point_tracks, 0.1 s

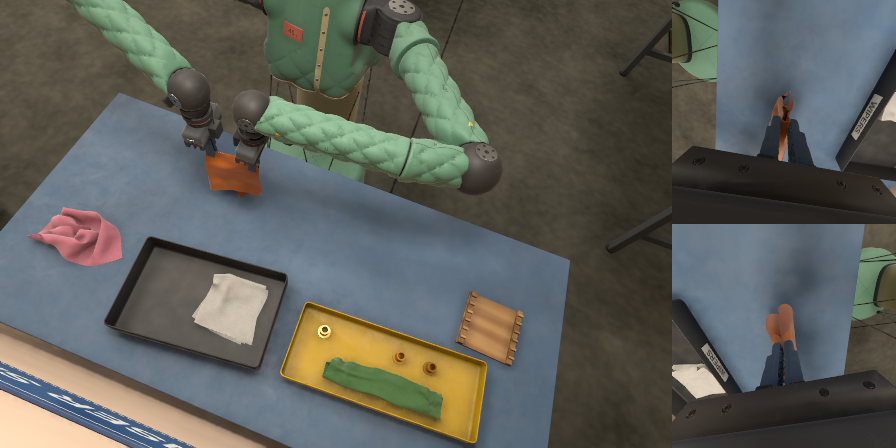R -322 -191 1089, -3 47 88, 27 -85 46, 4. L -211 -153 1081, -16 42 89, -29 84 -45, 12. Base. Camera 1089, 9 -44 -89
0: (198.6, 117.4, 0.983)
1: (208.7, 152.9, 1.083)
2: (212.4, 145.8, 1.094)
10: (252.3, 135.4, 0.974)
11: (250.6, 168.4, 1.074)
12: (255.3, 158.7, 1.088)
base: (0.000, 0.000, 0.000)

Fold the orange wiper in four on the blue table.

0: (197.5, 117.2, 0.978)
1: (208.0, 152.4, 1.079)
2: (211.1, 146.5, 1.088)
10: (251.5, 135.5, 0.969)
11: (250.3, 167.7, 1.071)
12: (254.2, 159.7, 1.082)
